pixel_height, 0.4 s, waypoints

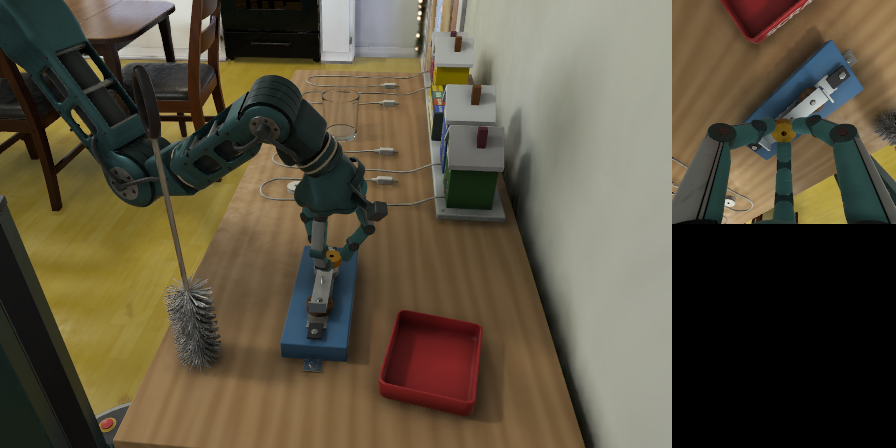R -11 488 632, 0 100 0, -98 0 -19, 23, tips 0 -20 151, 17 10 151, -17 10 151. Base. Camera 584, 0 57 82, 100 1 0

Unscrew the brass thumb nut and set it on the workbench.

R376246093500519500485t500511495i487493493m513493494 B500500500
